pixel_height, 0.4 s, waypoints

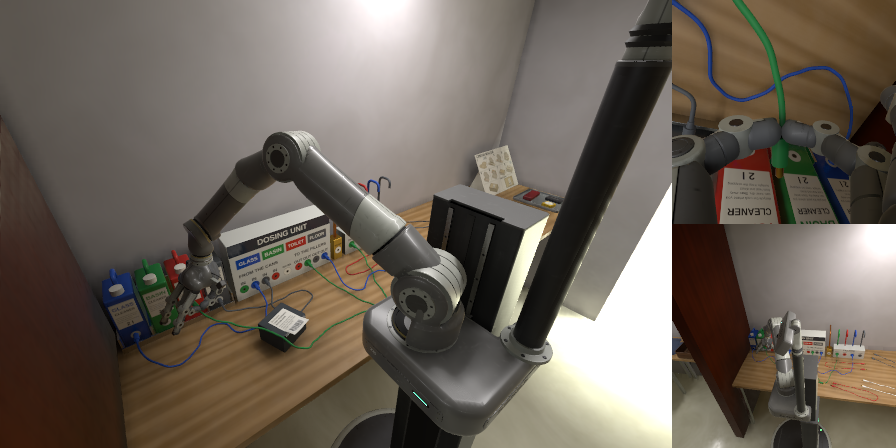R -444 697 711, -20 97 -14, -53 -23 -82, 0, tips 0 -15 159, 30 94 176, 0 8 162, -30 95 176. Base. Camera 841, -1 48 88, 100 1 0

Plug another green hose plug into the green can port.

R172337065484534516500t500519487i500499500m500471478r500500500 B500500500
